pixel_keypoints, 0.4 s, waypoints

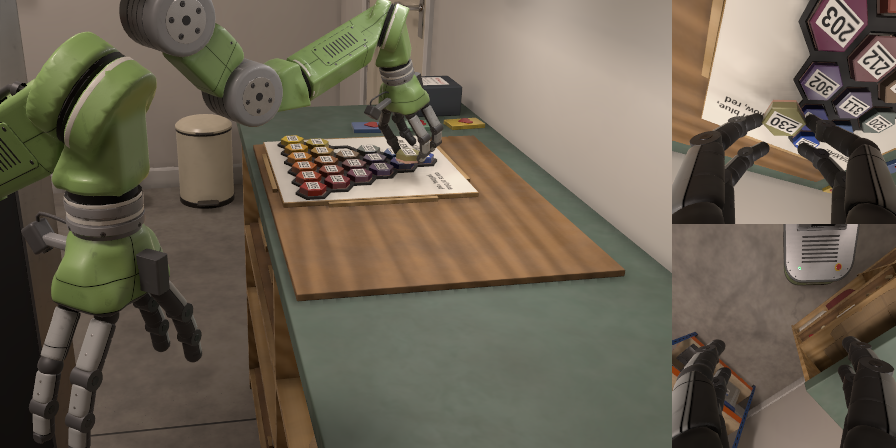R -182 138 692, -2 92 40, 45 -35 82, 126, tips 18 -74 147, 18 74 147, -18 74 147, -18 -74 147. L 149 -146 1526, 25 78 58, -66 -30 69, 45, tips 18 30 146, 18 -31 147, -18 -25 146, -18 25 146. Base. Camera 554, 2 -92 -40

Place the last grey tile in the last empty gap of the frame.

R275550500227808500340677500 L520284555525358549543367557t500496499i500506499m500500500r500500500 B500500500
